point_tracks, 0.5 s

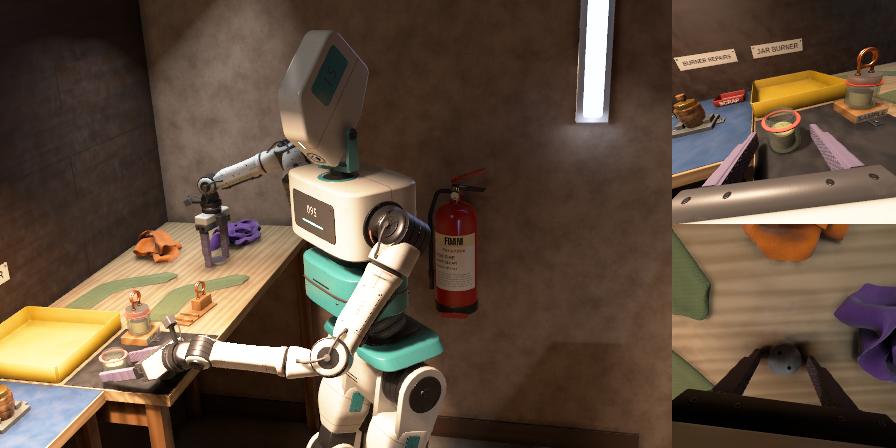R -394 116 2559, 5 95 32, 47 -31 83, 84. L -522 345 1863, -84 21 49, 42 -31 85, 95. Base. Camera 921, -6 -95 -32
0: (212.5, 223.7, 2.521)
1: (206.8, 263.3, 2.516)
2: (225.5, 252.6, 2.602)
10: (155.4, 359.3, 1.804)
11: (134.4, 354.7, 1.913)
12: (103.1, 377.0, 1.814)
base: (0.000, 0.000, 0.000)

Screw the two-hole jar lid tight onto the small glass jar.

0: (212.5, 223.5, 2.521)
1: (206.8, 263.1, 2.516)
2: (225.5, 252.4, 2.602)
10: (150.1, 360.4, 1.812)
11: (129.5, 355.8, 1.920)
12: (98.1, 378.1, 1.822)
